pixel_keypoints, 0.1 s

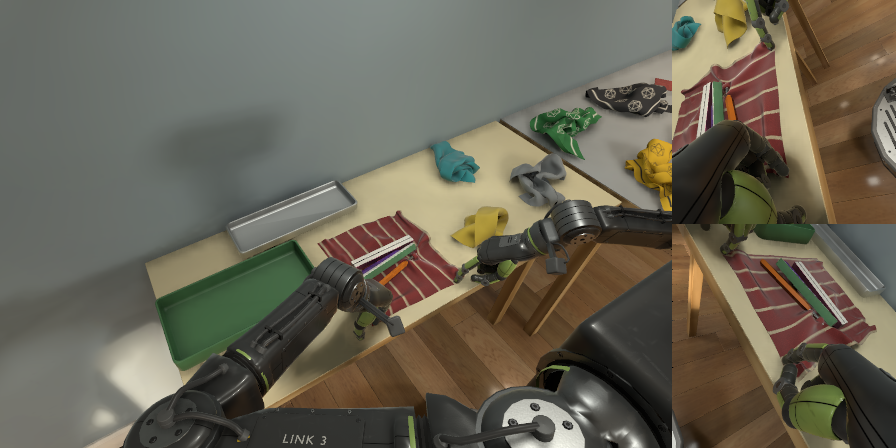R 326 130 855, 2 78 63, -90 -26 35, 0, tips 33 78 95, 29 110 121, 5 40 64, -10 38 59, -22 37 55. L 64 202 785, -9 77 63, -66 43 -62, 19, tips 15 -23 124, 15 -71 125, 6 -43 74, -10 -40 66, -21 -39 60. Base. Camera 1515, -2 -68 -74

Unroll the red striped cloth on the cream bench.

R664526502655592501645588501t500500500i498495502m500500500r500500501l500500500 L541591501526661500538643501t500500500i500501500m500500500r500500500l500500500 B500500500
